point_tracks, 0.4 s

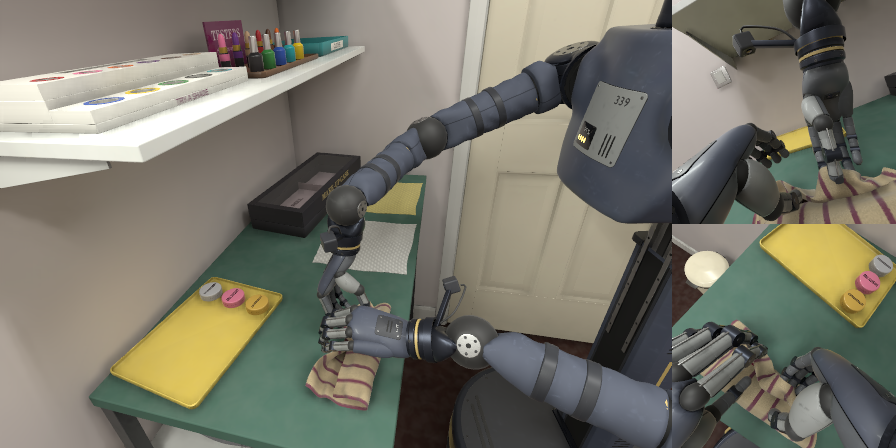R 39 182 690, 55 83 10, -78 47 41, 32, tips 15 23 124, 21 70 125, 4 70 125, -13 71 122, -27 72 110. L 15 200 637, -49 50 72, 83 51 21, 45, tips 15 -17 124, 21 -77 125, 4 -77 125, -13 -76 121, -27 -78 109. Base. Camera 1021, -6 -86 -50
0: (320.8, 266.3, 0.678)
1: (366.2, 312.3, 0.679)
2: (344.4, 322.0, 0.701)
3: (0.015, 0.023, 0.124)
4: (0.021, 0.070, 0.125)
5: (0.004, 0.070, 0.125)
6: (-0.013, 0.071, 0.122)
7: (-0.027, 0.072, 0.110)
10: (382.8, 314.2, 0.551)
11: (358.1, 343.3, 0.644)
12: (328.0, 327.0, 0.630)
13: (0.015, -0.017, 0.124)
14: (0.021, -0.077, 0.125)
15: (0.004, -0.077, 0.125)
16: (-0.013, -0.076, 0.121)
17: (-0.027, -0.078, 0.109)
base: (0.000, 0.000, 0.000)

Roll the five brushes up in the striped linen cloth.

0: (322.4, 263.0, 0.678)
1: (367.1, 310.0, 0.678)
2: (344.9, 319.9, 0.698)
10: (369.9, 312.5, 0.532)
11: (357.2, 341.6, 0.630)
12: (323.7, 327.4, 0.621)
17: (-0.027, -0.079, 0.109)
